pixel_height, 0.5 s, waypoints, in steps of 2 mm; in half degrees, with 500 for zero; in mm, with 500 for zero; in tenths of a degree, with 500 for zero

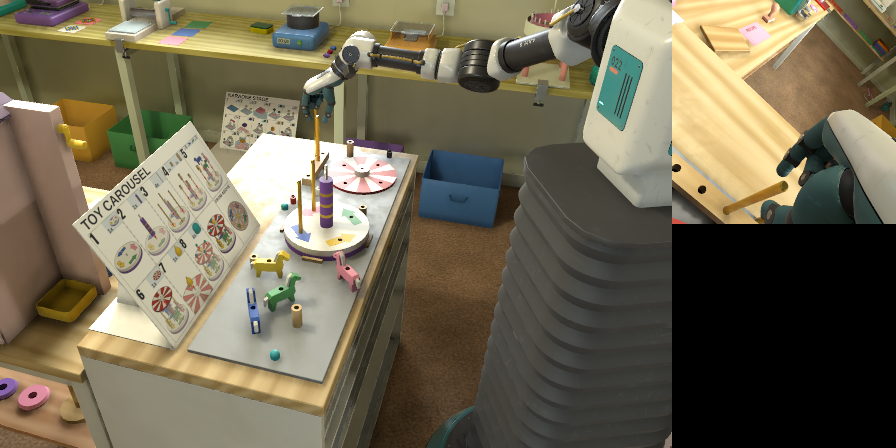R -49 690 1461, -4 100 0, -99 -4 12, 13, tips 15 27 125, 15 66 125, 6 44 74, -10 40 66, -22 39 60. Base. Camera 1652, 0 58 81, 100 0 0

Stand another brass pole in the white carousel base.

R316118478500500500493t500506500i500497501m500500500r500499499l500500500 B500499500
